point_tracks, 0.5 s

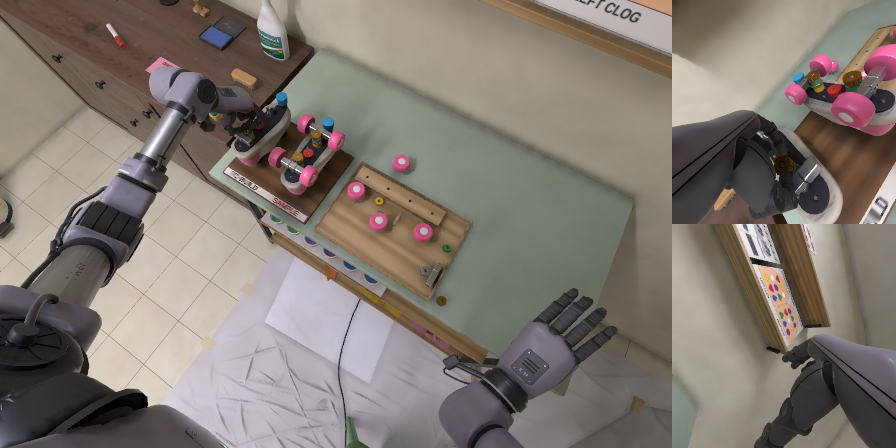R 369 165 547, 82 -18 55, 18 -82 -54, 96, tips 15 -12 123, 26 105 124, 5 106 125, -16 106 122, -40 102 103. L -231 -248 861, -1 37 93, -80 56 -23, 10, tips 15 -28 108, 22 -61 109, 5 -44 63, -12 -42 56, -27 -39 52. Base. Head 33 69. Camera 869, 0 -36 -93
0: (520.3, 351.2, 0.482)
1: (539.4, 344.5, 0.579)
2: (577.6, 298.3, 0.516)
3: (0.015, -0.012, 0.123)
4: (0.026, 0.105, 0.124)
5: (0.005, 0.106, 0.125)
6: (-0.016, 0.106, 0.122)
7: (-0.040, 0.102, 0.103)
10: (233.7, 94.0, 0.749)
11: (241.6, 130.5, 0.857)
12: (251.4, 124.9, 0.864)
13: (0.015, -0.028, 0.108)
14: (0.022, -0.061, 0.109)
15: (0.005, -0.044, 0.063)
16: (-0.012, -0.042, 0.056)
17: (-0.027, -0.039, 0.052)
base: (0.000, 0.000, 0.000)
head: (0.575, 1.201)

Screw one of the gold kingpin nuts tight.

0: (520.6, 351.1, 0.482)
1: (539.6, 344.4, 0.578)
2: (577.9, 298.2, 0.516)
10: (234.1, 93.8, 0.749)
11: (243.5, 127.3, 0.861)
12: (251.1, 127.7, 0.860)
13: (0.016, -0.034, 0.106)
14: (0.021, -0.053, 0.106)
15: (0.005, -0.045, 0.062)
17: (-0.027, -0.040, 0.051)
head: (0.572, 1.200)
